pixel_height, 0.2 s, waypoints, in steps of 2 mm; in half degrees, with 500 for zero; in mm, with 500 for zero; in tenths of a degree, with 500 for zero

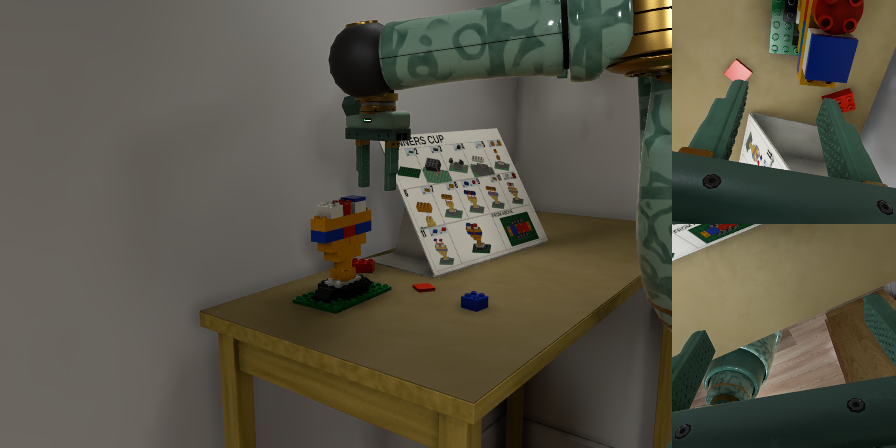R 535 -54 1380, 0 100 0, 81 0 58, 110. L 68 136 1059, -2 100 0, -69 -1 73, 52. Base. Camera 1134, 0 19 98, 100 2 0

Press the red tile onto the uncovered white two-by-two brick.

R578072594 L395185495499509500500 B500500500
